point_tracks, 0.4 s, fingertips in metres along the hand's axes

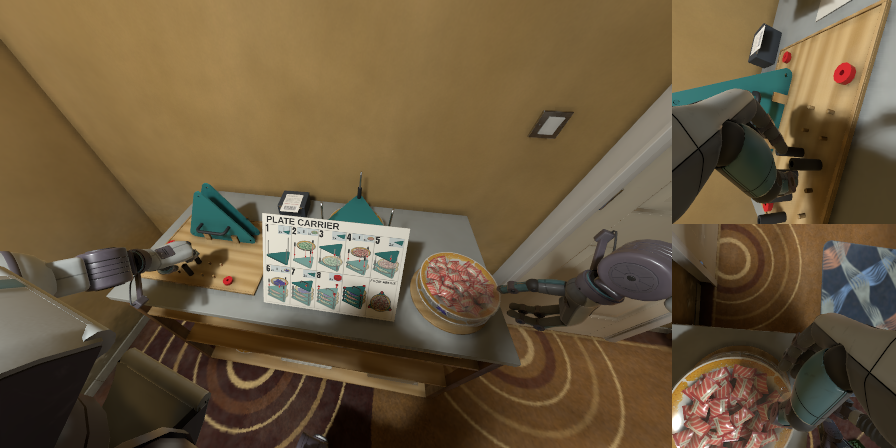R 455 196 579, -56 19 80, 57 80 21, 48, tips 21 24 153, 30 92 154, 6 93 155. L -514 130 750, -40 35 85, -64 55 -53, 15, tips 21 -33 153, 24 -84 154, 9 -54 91. Base. Head 22 46. Camera 709, 0 -70 -72
0: (577.5, 303.1, 0.483)
1: (505.6, 289.0, 0.572)
2: (516.3, 308.1, 0.586)
3 thumb: (0.021, 0.024, 0.153)
4 index: (0.030, 0.092, 0.154)
5 middle: (0.006, 0.093, 0.155)
10: (173.8, 253.4, 0.648)
11: (175.9, 265.4, 0.740)
12: (186.5, 258.7, 0.759)
13 thumb: (0.021, -0.033, 0.153)
14 index: (0.024, -0.084, 0.154)
15 middle: (0.009, -0.054, 0.091)
base: (0.000, 0.000, 0.000)
head: (0.384, 0.798)

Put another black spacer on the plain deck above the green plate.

0: (577.4, 303.0, 0.483)
1: (505.5, 288.9, 0.572)
2: (516.3, 308.1, 0.586)
3 thumb: (0.021, 0.024, 0.154)
10: (178.7, 259.1, 0.668)
11: (180.7, 269.9, 0.761)
12: (190.1, 263.7, 0.778)
13 thumb: (0.022, -0.035, 0.153)
14 index: (0.023, -0.083, 0.155)
15 middle: (0.009, -0.054, 0.093)
